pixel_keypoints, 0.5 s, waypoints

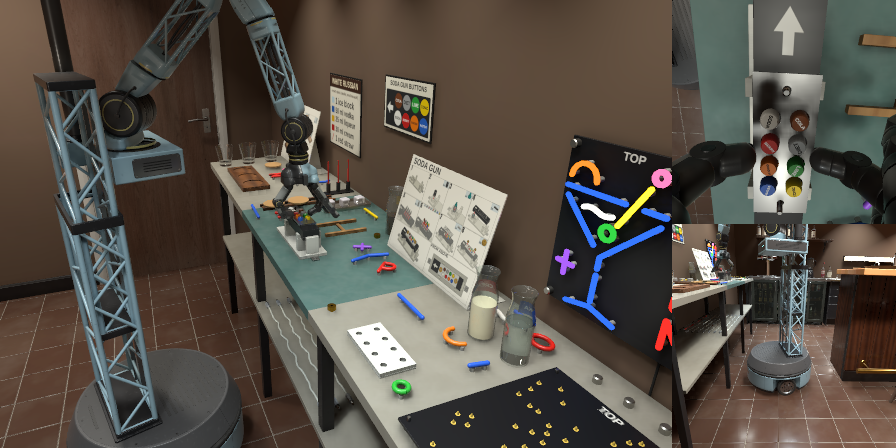R -111 -26 1557, 1 92 39, 93 -16 34, 45, tips 0 -36 158, 30 102 174, 0 32 160, -30 107 171. Base. Camera 1554, 0 -93 -37

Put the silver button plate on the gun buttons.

R463434500454490499475484501t500499501i500500499m500501500r500500500 B500500500
